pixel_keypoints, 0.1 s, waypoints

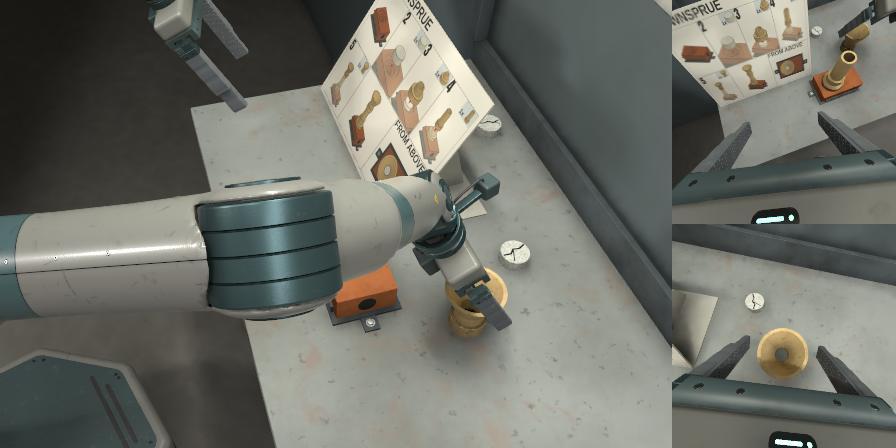R 215 91 1034, 46 44 77, 33 72 -61, 124. L -155 -235 1097, 49 54 69, 7 76 -65, 124. Camera 942, 2 -65 -76

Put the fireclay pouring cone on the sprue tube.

R615551514619546512663657513 L354193500400321500402237500
